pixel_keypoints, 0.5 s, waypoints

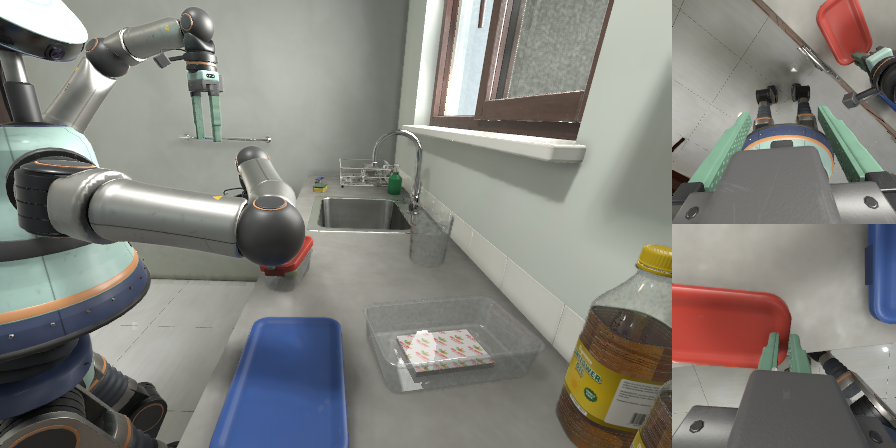R -147 87 718, 10 93 37, -24 38 -89, 11. L -306 -213 748, -3 94 33, 71 25 -66, 80. Camera 404, 3 -94 -33

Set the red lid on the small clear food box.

R432479519441551498437557511 L367285500
